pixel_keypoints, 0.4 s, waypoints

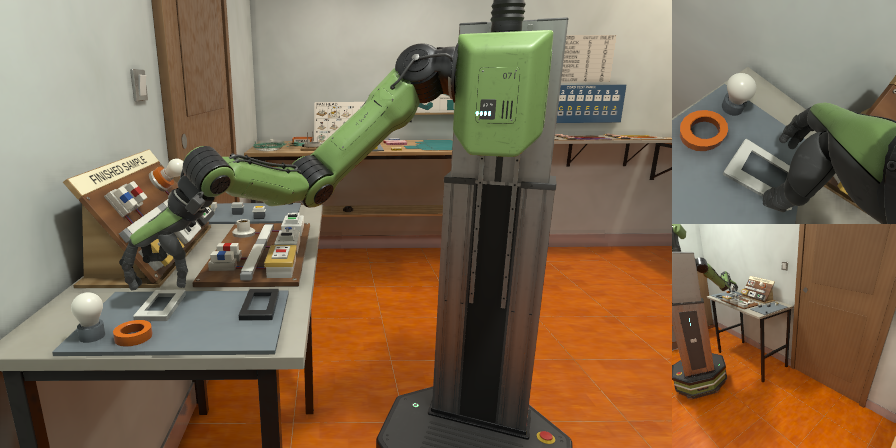R -319 102 869, 1 95 30, -100 1 2, 66, tips 15 6 124, 24 88 126, 7 87 125, -10 40 66. Base. Camera 1200, -1 -96 -28

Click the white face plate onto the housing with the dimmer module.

R317518514347611513303612512t500500500i500500500m500499500r500500500 B500500500
